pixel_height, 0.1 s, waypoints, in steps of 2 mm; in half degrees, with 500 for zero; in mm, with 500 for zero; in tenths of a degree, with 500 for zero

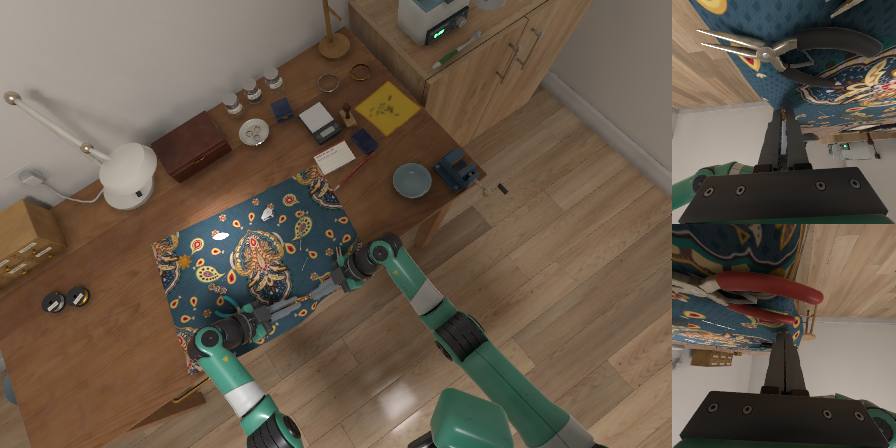R -140 930 116, -72 61 -33, 41 0 -91, 0. L -198 923 92, 62 67 40, -55 0 84, 6. Base. Camera 1697, -9 95 31, 100 10 0

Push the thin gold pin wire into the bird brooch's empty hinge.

R317293383500501499500 L293302387501500499497 B500500500
